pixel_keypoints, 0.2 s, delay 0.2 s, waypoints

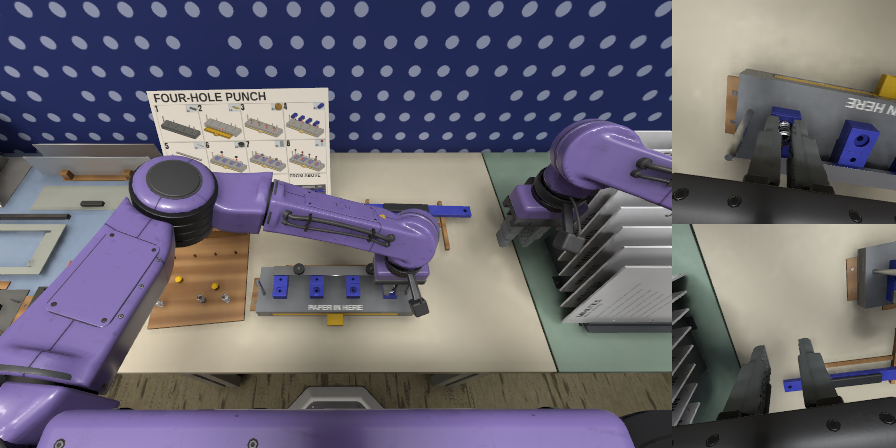R 323 24 574, 0 54 84, -100 0 0, 29. L 119 134 671, 0 54 84, -100 0 0, 13. Base. Head 0 57. Camera 713, 0 -54 -84

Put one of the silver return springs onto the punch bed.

R713458499690519499660519499 L564557504550593503559594503 B499500500
